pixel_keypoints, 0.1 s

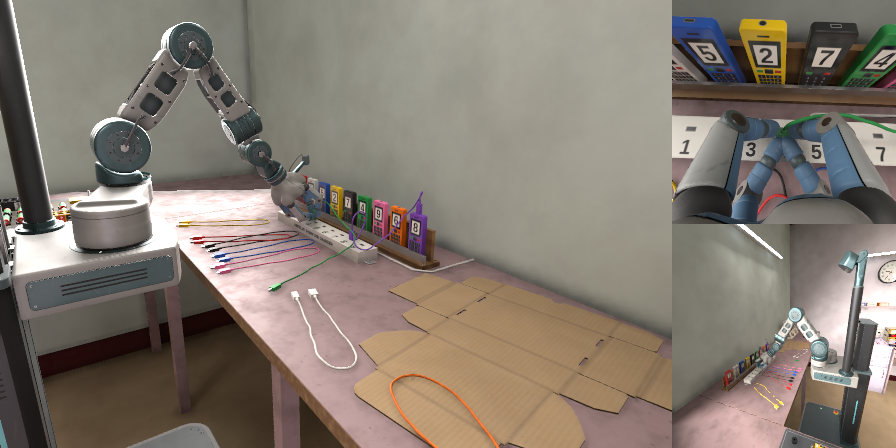R -72 -27 1297, 53 62 58, -3 70 -72, 8, tips 0 -20 155, 18 0 155, 0 7 151, -9 0 152. Base. Camera 416, 1 -95 -30

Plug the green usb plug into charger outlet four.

R451448503475484500475491505t500523487i466500476m500475480r527500479 B500500500
